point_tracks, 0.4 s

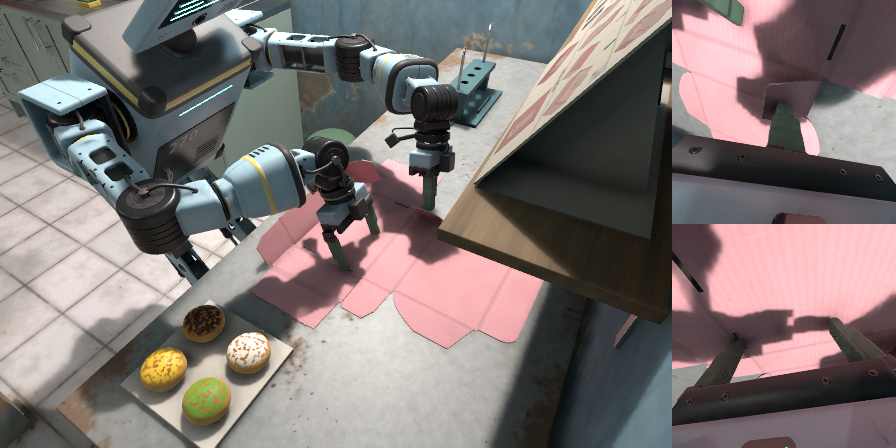R 49 45 898, 33 81 48, 56 -58 59, 110. L 198 -43 925, 3 93 37, 58 -32 75, 0. Camera 657, -3 -74 -67
0: (339.5, 196.1, 0.840)
1: (341.3, 264.9, 0.859)
2: (374.3, 226.7, 0.936)
10: (430.8, 147.0, 0.880)
11: (430.0, 201.6, 0.932)
12: (426.1, 204.2, 0.917)

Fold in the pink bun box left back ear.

0: (340.7, 204.8, 0.853)
1: (341.4, 272.2, 0.873)
2: (373.6, 234.0, 0.951)
10: (422.2, 161.4, 0.872)
11: (423.4, 215.0, 0.926)
12: (419.3, 218.2, 0.911)
